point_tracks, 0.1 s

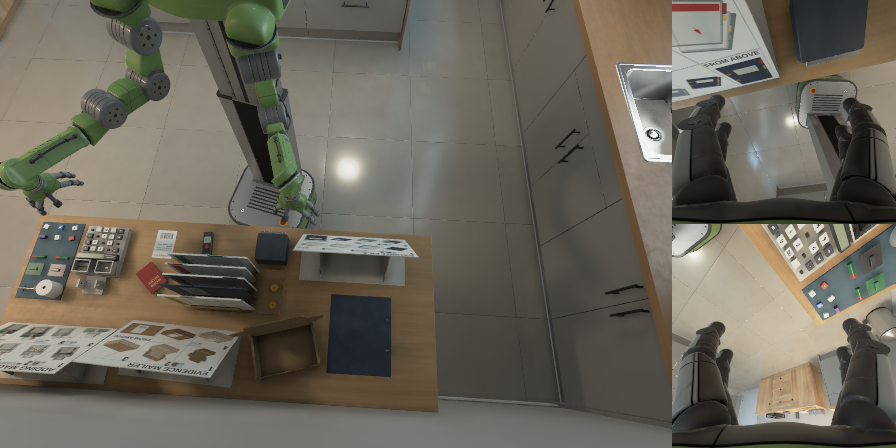R -950 -102 1230, -25 13 96, -65 71 -27, 126, tips 18 -74 147, 18 74 147, -18 74 147, -18 -74 147. L -145 -42 1317, 0 36 93, -95 -28 11, 126, tips 18 74 147, 18 -74 147, -18 -74 147, -18 74 147. Base. Camera 2199, 0 -36 -93
0: (38.0, 184.9, 1.115)
1: (74.9, 178.7, 1.250)
2: (38.0, 208.0, 1.210)
3: (0.018, -0.074, 0.147)
4: (0.018, 0.074, 0.147)
5: (-0.018, 0.074, 0.147)
6: (-0.018, -0.074, 0.147)
10: (291.7, 197.5, 1.205)
11: (276.7, 206.1, 1.325)
12: (314.3, 217.1, 1.309)
13: (0.018, 0.074, 0.147)
14: (0.018, -0.074, 0.147)
15: (-0.018, -0.074, 0.147)
16: (-0.018, 0.074, 0.147)
base: (0.000, 0.000, 0.000)

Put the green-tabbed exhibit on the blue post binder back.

0: (39.7, 185.9, 1.121)
1: (75.1, 180.5, 1.255)
2: (40.9, 207.8, 1.218)
3: (0.018, -0.064, 0.147)
4: (0.018, 0.064, 0.147)
5: (-0.018, 0.064, 0.147)
6: (-0.018, -0.064, 0.147)
10: (291.7, 197.5, 1.205)
11: (276.7, 206.1, 1.325)
12: (314.3, 217.2, 1.309)
